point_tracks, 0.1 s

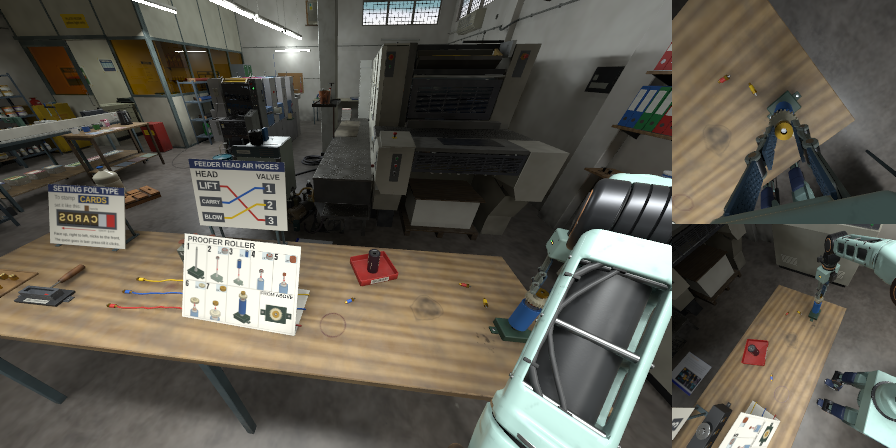R 592 186 636, 0 83 56, 85 29 -43, 29. Base. Camera 730, 0 -83 -56
0: (568.4, 257.3, 0.568)
1: (533.1, 285.1, 0.646)
2: (554.6, 292.3, 0.625)
base: (0.000, 0.000, 0.000)

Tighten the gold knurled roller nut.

0: (568.7, 257.6, 0.569)
1: (539.5, 287.4, 0.641)
2: (548.5, 290.4, 0.632)
